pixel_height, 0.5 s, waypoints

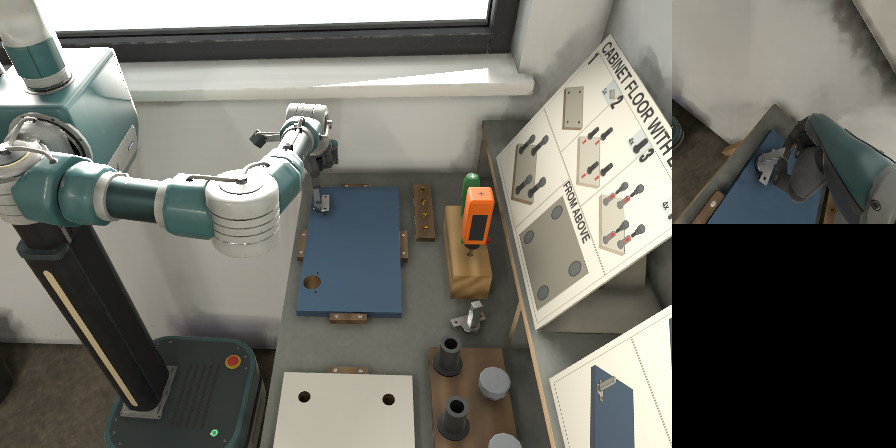R -86 771 915, 9 99 -14, -3 15 99, 5, tips 18 32 107, 18 60 108, 6 45 63, -10 43 56, -22 41 51. Base. Camera 851, -4 70 71, 100 6 0

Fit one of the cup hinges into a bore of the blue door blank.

R317187076517500500495t500506497i502490494m500500501r500500500l500500500
